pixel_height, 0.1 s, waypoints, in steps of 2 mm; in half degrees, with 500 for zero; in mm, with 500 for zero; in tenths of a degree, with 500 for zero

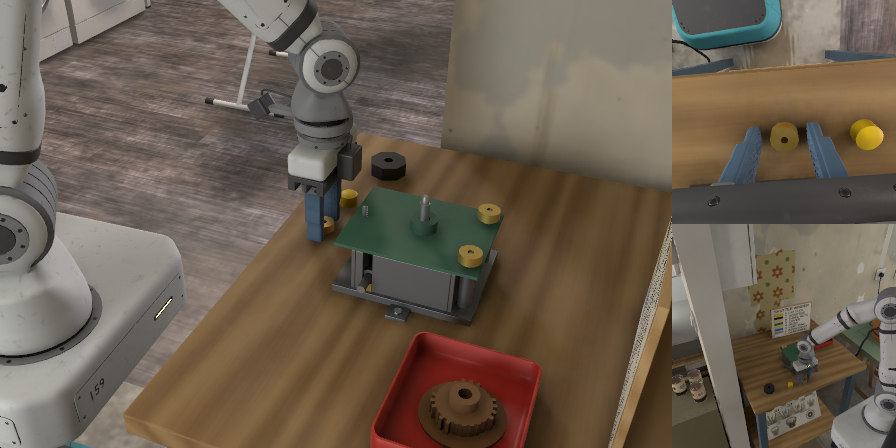R -14 536 792, 0 100 0, 38 0 93, 42. Base. Camera 1412, 0 56 83, 100 0 0

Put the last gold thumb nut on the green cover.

R323219439500500500458 B500500500
